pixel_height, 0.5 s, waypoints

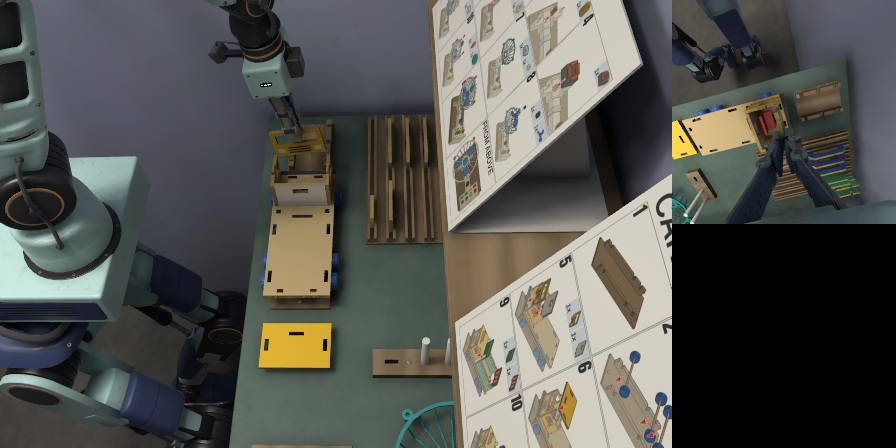R -134 851 794, 13 99 0, 3 -1 100, 5. Base. Camera 1024, -6 82 57, 100 7 0

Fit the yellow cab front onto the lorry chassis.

R292133161500500500499 B500500500
